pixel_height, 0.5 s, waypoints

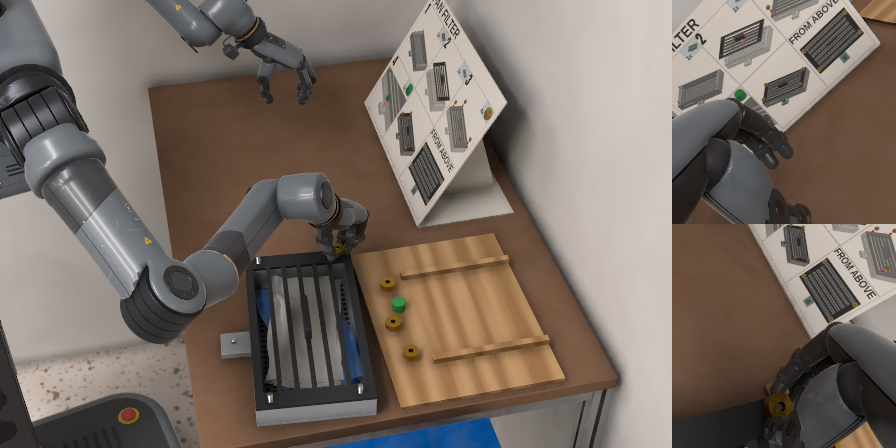R -6 1245 1355, -1 100 0, 62 1 78, 16, tips 15 27 123, 25 61 125, 6 57 124, -14 43 56. L -109 1153 1693, -2 100 1, -99 -2 -11, 46, tips 17 -16 124, 26 -78 125, 6 -78 125, -15 -78 121. Base. Camera 1307, -1 66 75, 100 1 0

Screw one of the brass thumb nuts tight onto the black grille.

R338244064500575500485t509533487i498481493m500486493r500500500 L284095154500500500501t500501500i500500500m500500499r500500500 B500500500
